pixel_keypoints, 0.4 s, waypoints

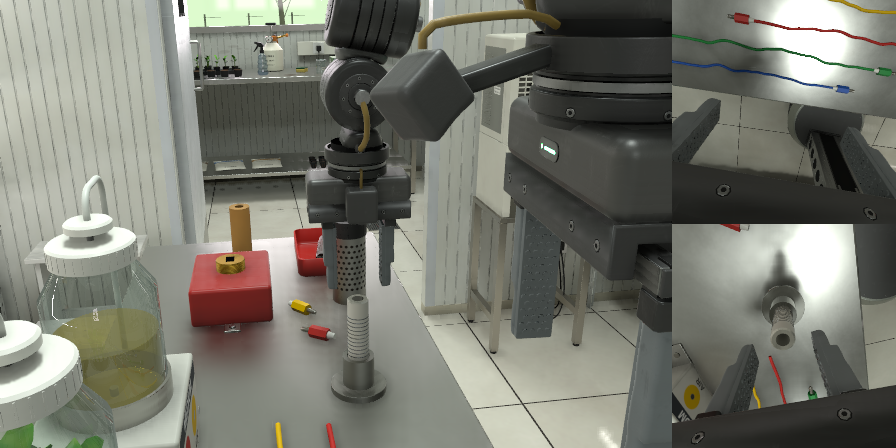R 26 59 725, 2 94 33, 100 -5 8, 50. L 112 70 289, 2 94 33, -7 -33 94, 110. Base. Camera 1323, -2 -94 -33

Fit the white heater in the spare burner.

R520529536492672534550667534 L772334501 B500500500
